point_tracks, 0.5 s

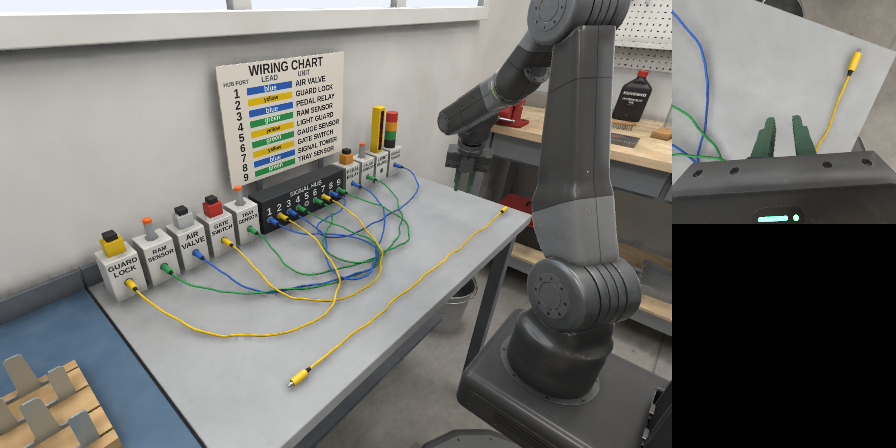R 357 -105 1089, 6 73 68, 94 19 -29, 21. Base. Camera 556, 1 -86 -51
0: (469.1, 149.3, 1.007)
1: (454.0, 184.6, 1.095)
2: (469.2, 187.0, 1.083)
base: (0.000, 0.000, 0.000)

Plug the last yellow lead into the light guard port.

0: (505.8, 160.6, 1.052)
1: (492.9, 192.9, 1.143)
2: (507.1, 197.0, 1.121)
